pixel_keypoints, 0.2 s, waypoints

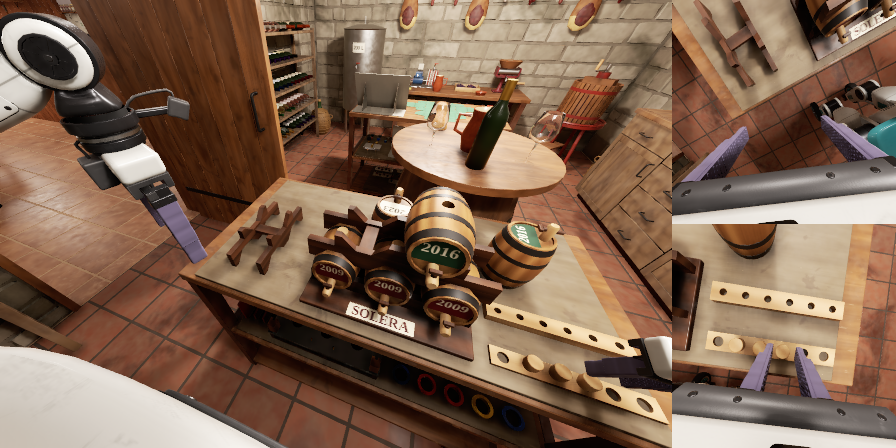R 490 267 399, 9 55 83, 94 22 -25, 38. L -281 19 401, 0 74 67, 76 43 -48, 128. Base. Head 20 42. Camera 552, 0 -74 -67

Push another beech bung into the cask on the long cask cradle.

R825736586 L304426501363546497326488503 B500500500 E498500
